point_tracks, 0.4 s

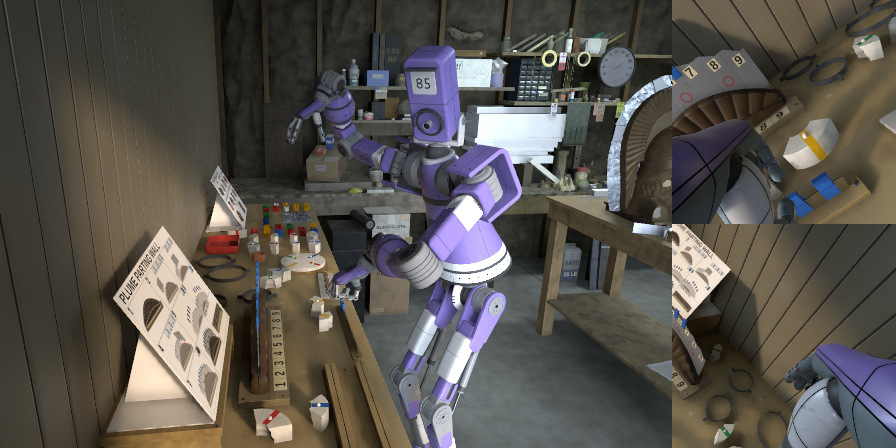R -99 -295 1711, -1 96 28, -90 11 -41, 96, tips 15 -12 123, 21 106 124, 4 106 125, -13 107 122. L 21 249 1566, -9 96 27, 98 4 17, 11, tips 18 -28 107, 17 -65 108, 7 -44 74, -10 -40 66. Base. Camera 737, 1 -96 -28
0: (306.4, 103.3, 1.678)
1: (321.7, 138.0, 1.735)
2: (290.9, 139.2, 1.687)
3: (0.015, -0.012, 0.123)
4: (0.021, 0.106, 0.124)
5: (0.004, 0.106, 0.125)
6: (-0.013, 0.107, 0.122)
10: (345.0, 265.7, 1.534)
11: (346.4, 300.9, 1.568)
12: (336.8, 300.8, 1.563)
13: (0.018, -0.028, 0.107)
14: (0.017, -0.065, 0.108)
15: (0.007, -0.044, 0.074)
16: (-0.010, -0.040, 0.066)
base: (0.000, 0.000, 0.000)

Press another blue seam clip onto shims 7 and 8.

0: (306.4, 103.4, 1.678)
1: (321.7, 138.1, 1.735)
2: (290.9, 139.3, 1.687)
10: (345.5, 268.1, 1.536)
11: (346.4, 303.2, 1.571)
12: (337.8, 303.1, 1.566)
13: (0.018, -0.031, 0.107)
14: (0.017, -0.062, 0.108)
15: (0.007, -0.044, 0.073)
16: (-0.010, -0.041, 0.065)
